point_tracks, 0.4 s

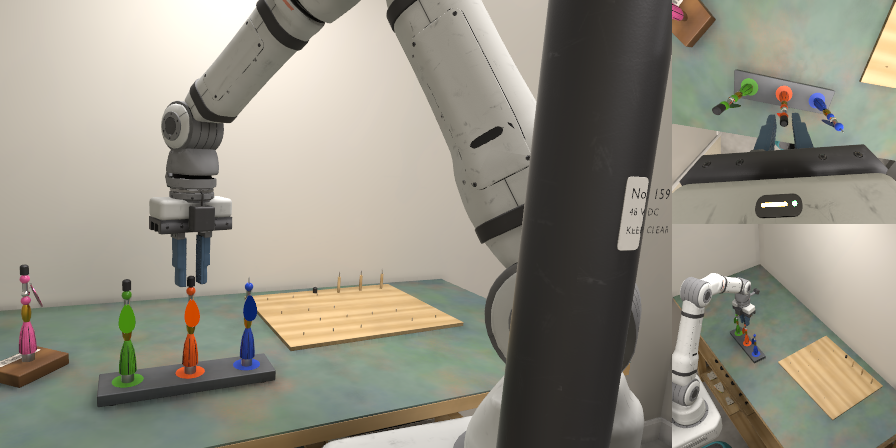R -221 80 719, -6 99 15, 76 -6 65, 22. Base. Camera 376, 6 -99 -15
0: (191.0, 197.5, 0.701)
1: (176.6, 277.4, 0.705)
2: (203.0, 273.9, 0.733)
base: (0.000, 0.000, 0.000)

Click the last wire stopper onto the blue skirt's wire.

0: (192.7, 186.8, 0.701)
1: (178.4, 266.7, 0.706)
2: (204.6, 263.6, 0.734)
